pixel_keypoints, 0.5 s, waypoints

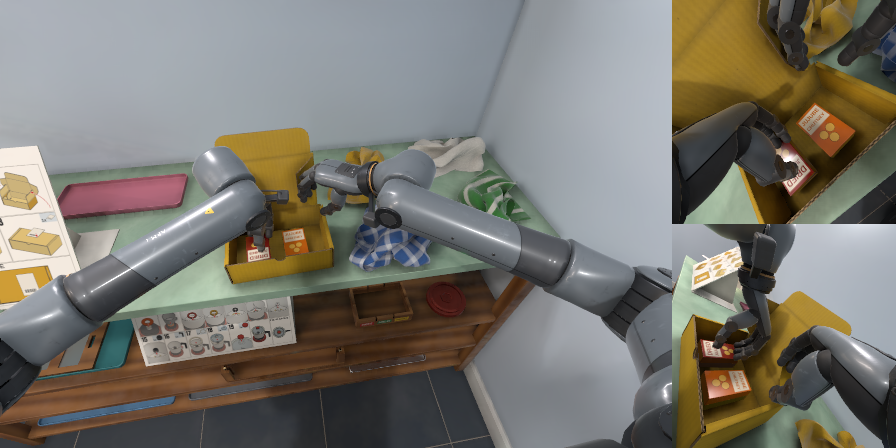R -42 -46 667, -38 45 81, -77 -64 -1, 32, tips 17 22 124, 26 71 125, 6 71 125, -15 74 122. L -157 31 685, 1 84 54, 2 54 -84, 31, tips 16 -23 124, 26 -69 124, 6 -71 125, -15 -71 121. Base. Camera 1397, 0 -68 -73

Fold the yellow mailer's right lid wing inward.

R511427456502495459479468465t500500500i500500500m500501500r500498500 L419451513424537505429514513t500500500i501488501m500499501r500500500 B500500500
